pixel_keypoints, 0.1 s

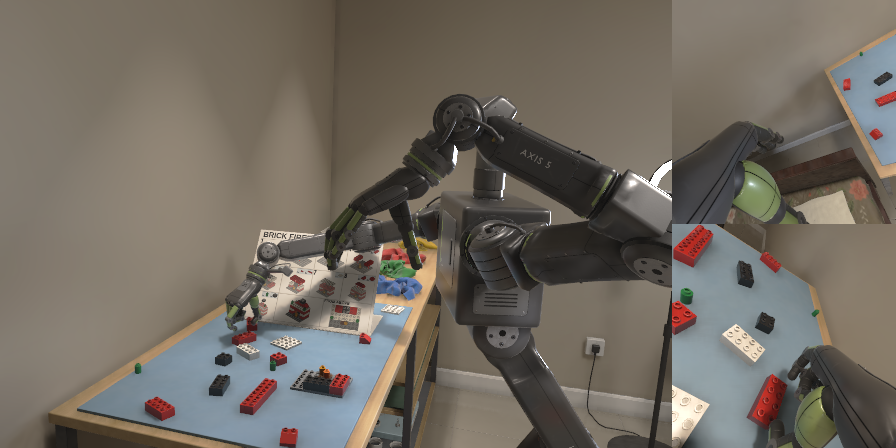R -261 296 1503, -3 98 18, -65 12 -75, 34, tips 15 13 109, 15 80 110, 7 44 74, -10 41 66, -21 39 59. L 56 52 755, -3 98 18, 100 3 -3, 96, tips 15 12 123, 21 -106 124, 4 -106 125, -13 -107 122, -28 -104 102. Base. Camera 1410, 3 -98 -18

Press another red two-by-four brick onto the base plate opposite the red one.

R408593499416649501399657497t500500500i500500500m500500500r500500500l500499500 L541428500 B500500500
